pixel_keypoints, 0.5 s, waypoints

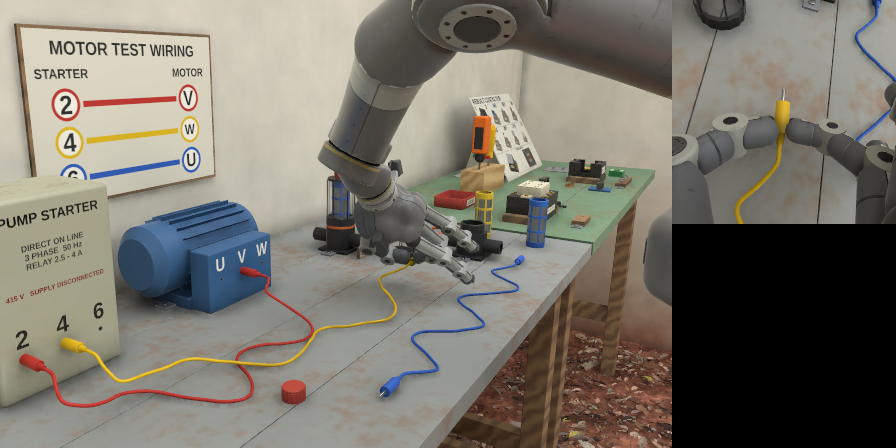R 132 61 1073, 38 58 72, 89 -4 -45, 5, tips 0 -17 158, 30 94 177, 0 11 161, -30 94 176. Base. Camera 372, 1 -97 -25

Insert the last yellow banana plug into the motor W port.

R551476472549541479561541488t500519487i500500500m500470477r500500500 B500500500
